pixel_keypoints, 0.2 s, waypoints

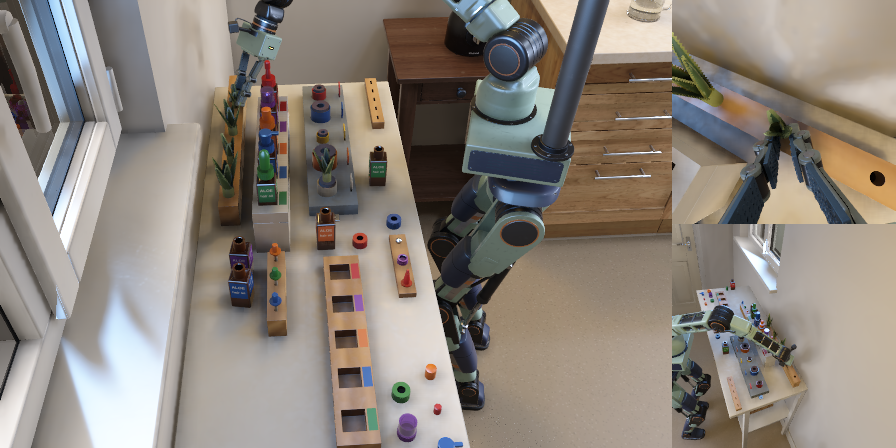R -253 -330 1754, -38 86 32, -69 -50 52, 14. Base. Camera 1067, 0 -72 -69

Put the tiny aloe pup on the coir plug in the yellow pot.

R418238495405306496399300494 B500500500
